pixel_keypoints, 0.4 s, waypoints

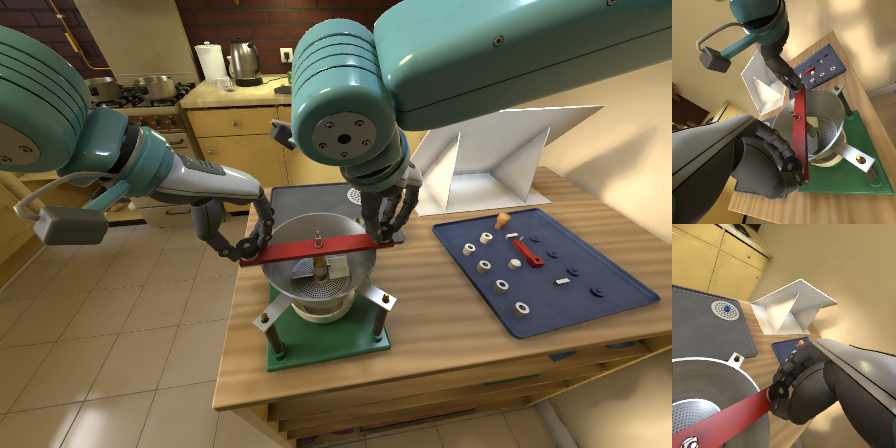R 71 5 354, -1 74 68, 75 -44 49, 20, tips 10 28 123, 24 62 125, 7 66 125. L -123 26 328, 0 74 68, -75 45 -49, 20, tips 20 -27 124, 24 -64 126, 5 -61 125. Base. Camera 1299, 0 -74 -67

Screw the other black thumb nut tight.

R562390499539506517554500480t510518495i498493498m499489496 L382410496401531517420524478t493482494i498513496m501506497 B500500500
